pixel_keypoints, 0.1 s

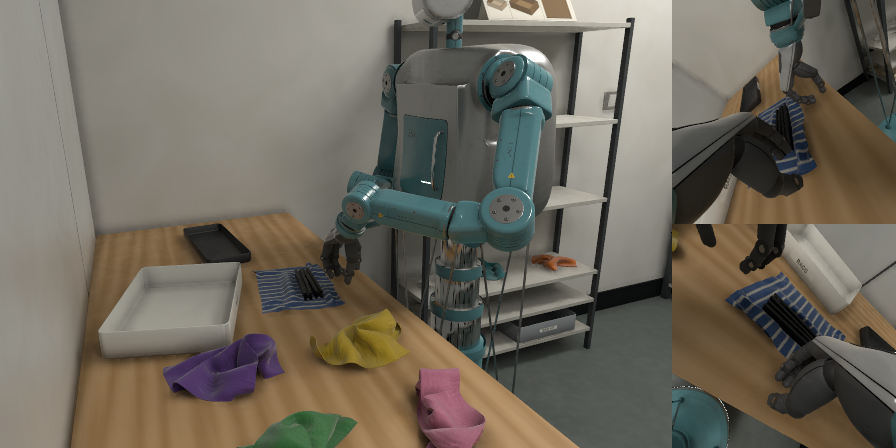R 37 117 1379, 30 89 34, -92 36 -14, 19, tips 15 29 124, 21 64 125, 4 64 125. L 12 116 1188, 2 96 29, 56 22 -80, 34, tips 15 -22 125, 21 -71 125, 4 -71 125. Base. Camera 532, -2 -96 -29

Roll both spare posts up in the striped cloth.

R498499498517557497505563498t500500500i500500500m500499500 L492499507500578508487568506t500500500i500500500m500501500 B500500500
